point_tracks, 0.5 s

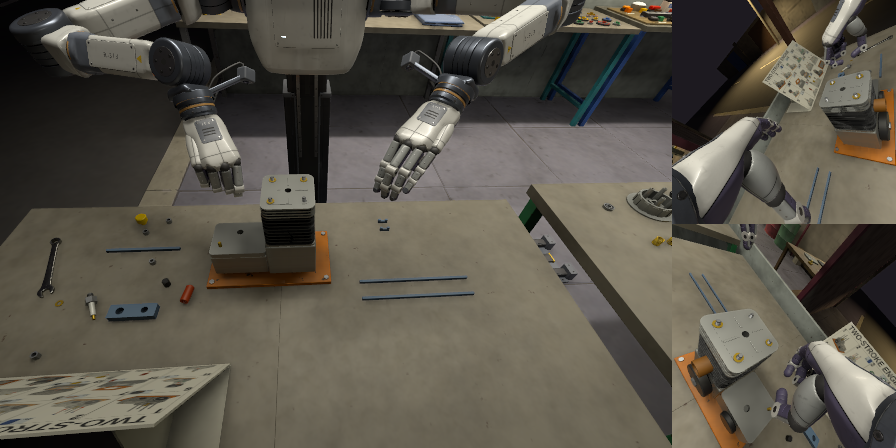R -197 -66 607, -4 70 72, 51 63 -59, 9, tips 17 30 107, 18 64 108, 6 44 74, -10 40 66, -21 39 59. L 116 -84 578, -16 77 61, 63 -40 67, 96, tips 15 19 119, 21 -112 121, 4 -112 122, -12 -113 118, -28 -111 98. Base. Camera 626, 5 -69 -72
0: (217.9, 131.9, 0.521)
1: (229.9, 184.2, 0.616)
2: (234.7, 192.8, 0.598)
3: (0.017, 0.030, 0.107)
4: (0.018, 0.064, 0.108)
5: (0.006, 0.044, 0.074)
6: (-0.010, 0.040, 0.066)
7: (-0.021, 0.039, 0.059)
10: (420.1, 111.8, 0.504)
11: (413.3, 167.9, 0.616)
12: (381.5, 187.0, 0.539)
13: (0.015, 0.019, 0.119)
14: (0.021, -0.112, 0.121)
15: (0.004, -0.112, 0.122)
16: (-0.012, -0.113, 0.118)
17: (-0.028, -0.111, 0.098)
base: (0.000, 0.000, 0.000)

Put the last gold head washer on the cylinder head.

0: (148.4, 164.2, 0.524)
1: (172.4, 210.6, 0.620)
2: (171.9, 220.8, 0.601)
3: (0.017, 0.029, 0.107)
4: (0.017, 0.064, 0.107)
6: (-0.010, 0.040, 0.065)
10: (419.9, 111.8, 0.504)
11: (413.3, 167.9, 0.616)
12: (381.4, 187.1, 0.539)
17: (-0.028, -0.110, 0.098)
